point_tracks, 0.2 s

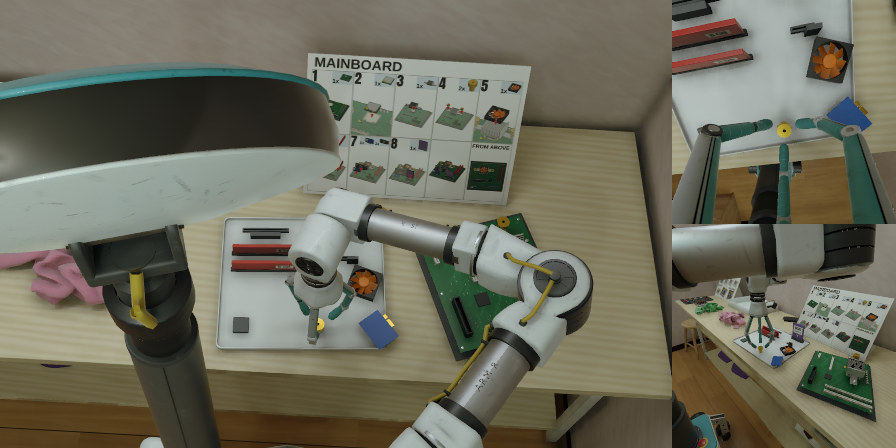R -33 177 1527, -2 48 88, 77 57 -29, 40, tips 0 -27 199, 23 13 200, -23 13 199. Base. Camera 1472, 3 -48 -88
0: (317.3, 292.4, 1.422)
1: (304.6, 309.3, 1.536)
2: (329.4, 328.9, 1.518)
3: (0.000, -0.027, 0.199)
4: (0.023, 0.013, 0.200)
5: (-0.023, 0.013, 0.199)
base: (0.000, 0.000, 0.000)

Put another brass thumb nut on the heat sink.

0: (318.3, 297.0, 1.432)
1: (304.9, 313.2, 1.546)
2: (329.5, 332.6, 1.529)
4: (0.024, 0.013, 0.200)
